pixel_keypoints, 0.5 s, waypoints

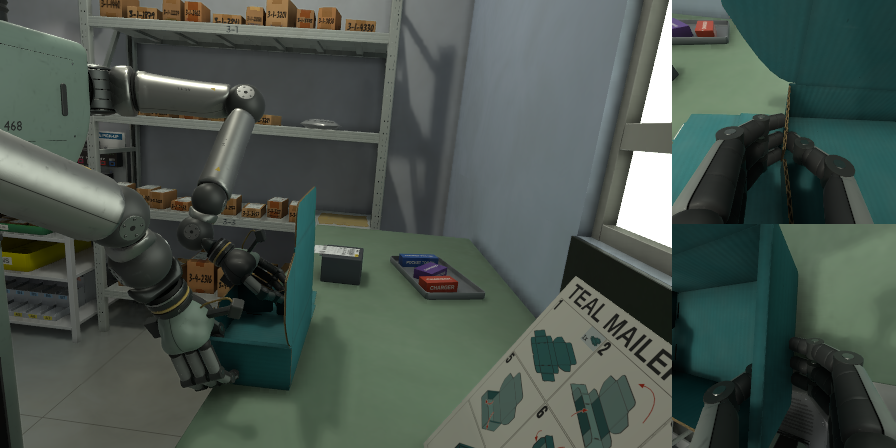R -186 232 667, 31 80 52, 3 53 -84, 13, tips 0 -17 144, 23 14 144, 0 14 144, -23 14 144. L -119 159 909, 80 60 3, -12 20 -97, 0, tips 0 8 144, 23 -6 145, 0 -7 146, -23 -7 146. Base. Camera 1218, 7 -97 -23

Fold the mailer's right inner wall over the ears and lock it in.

R345640486385706482382723499t500527485i500495499m500496499r500495499 L401558499444609499446604499t500480488i500510496m500511495r500510495 B500500500
